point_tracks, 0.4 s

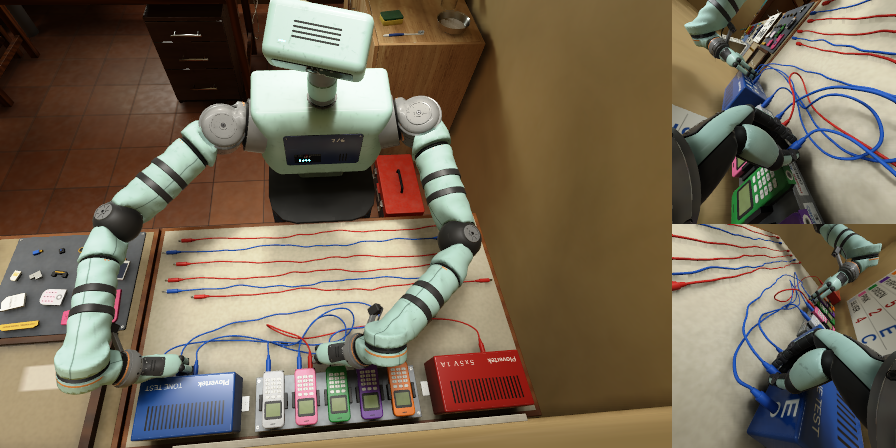R -339 313 775, -4 50 86, 100 -4 7, 7, tips 13 29 105, 20 48 106, 6 48 106. L -15 297 799, -4 50 86, 100 -6 8, 7, tips 14 -29 104, 21 -48 106, 6 -48 106. Base. Camera 892, 4 -51 -86
0: (155.9, 358.2, 0.672)
1: (171.3, 368.5, 0.774)
2: (184.0, 367.7, 0.776)
3: (0.013, 0.029, 0.105)
4: (0.020, 0.048, 0.106)
5: (0.006, 0.048, 0.106)
10: (329.7, 345.3, 0.695)
11: (334.4, 356.1, 0.800)
12: (322.5, 357.1, 0.798)
13: (0.014, -0.029, 0.104)
14: (0.021, -0.048, 0.106)
15: (0.006, -0.048, 0.106)
base: (0.000, 0.000, 0.000)

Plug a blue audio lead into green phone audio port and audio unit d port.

0: (157.1, 350.0, 0.680)
1: (169.9, 367.3, 0.776)
2: (185.6, 366.3, 0.778)
3: (0.013, 0.025, 0.105)
4: (0.020, 0.052, 0.106)
5: (0.005, 0.052, 0.106)
10: (329.4, 337.7, 0.704)
11: (335.8, 354.7, 0.802)
12: (321.1, 356.0, 0.799)
13: (0.014, -0.026, 0.104)
14: (0.021, -0.052, 0.106)
15: (0.006, -0.053, 0.106)
